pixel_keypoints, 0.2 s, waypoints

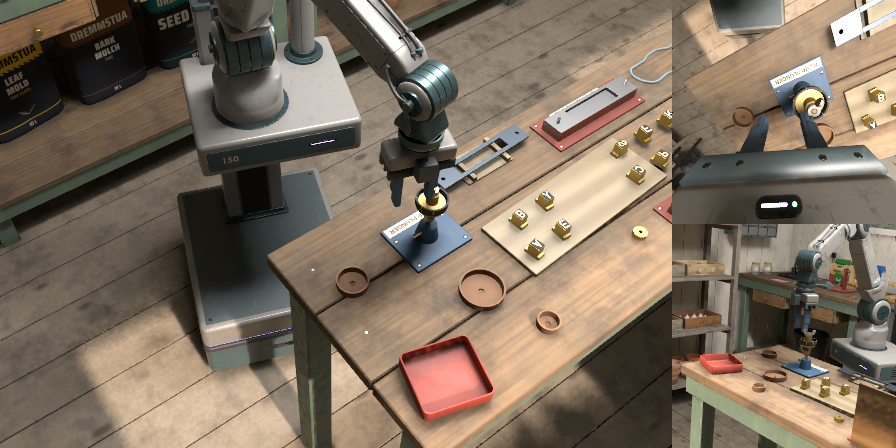R 127 -49 1221, -1 63 78, 96 -22 19, 46. Camera 1890, 0 -62 -78

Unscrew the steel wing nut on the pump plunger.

R597384496568467496608454496
